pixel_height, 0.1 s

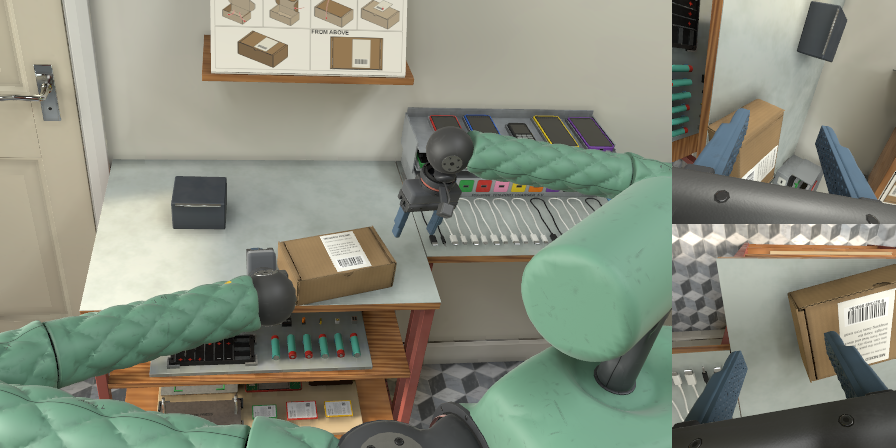R 236 907 1177, -16 98 9, -93 -12 -36, 70. L -73 904 1016, -16 50 85, -9 -87 49, 60. Base. Camera 1062, 5 61 79, 100 -8 0

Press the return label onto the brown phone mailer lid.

R437221170501500506503 L255270157500500500500 B500500500
